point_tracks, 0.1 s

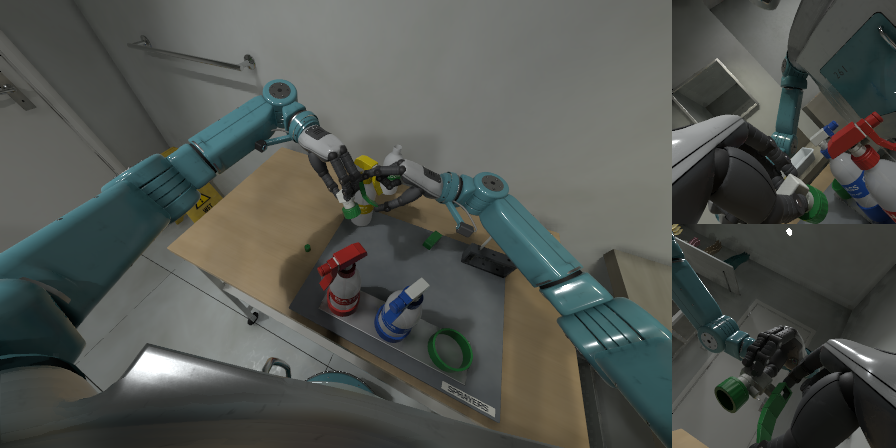R 77 -66 479, -84 29 45, -51 -68 -52, 46, tips 16 6 125, 15 89 125, 6 45 63. L 15 -61 442, 39 84 39, -58 -11 81, 14, tips 16 -29 124, 21 -61 124, 4 -55 125. Base. Camera 1397, 0 -62 -78
0: (428.9, 170.0, 0.424)
1: (377.3, 203.5, 0.496)
2: (364.0, 180.0, 0.462)
3: (0.016, 0.006, 0.125)
4: (0.015, 0.089, 0.125)
5: (0.006, 0.045, 0.063)
10: (317.2, 131.6, 0.395)
11: (337.5, 192.2, 0.456)
12: (348.0, 192.1, 0.428)
13: (0.016, -0.029, 0.124)
14: (0.021, -0.061, 0.124)
15: (0.004, -0.055, 0.125)
base: (0.000, 0.000, 0.000)

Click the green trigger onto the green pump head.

0: (426.7, 171.2, 0.422)
1: (373.8, 202.2, 0.490)
2: (363.3, 184.3, 0.463)
3: (0.016, 0.019, 0.123)
4: (0.016, 0.077, 0.125)
10: (317.3, 131.6, 0.396)
11: (339.7, 192.1, 0.450)
12: (345.9, 192.0, 0.434)
13: (0.013, -0.039, 0.121)
14: (0.021, -0.059, 0.124)
15: (0.005, -0.049, 0.123)
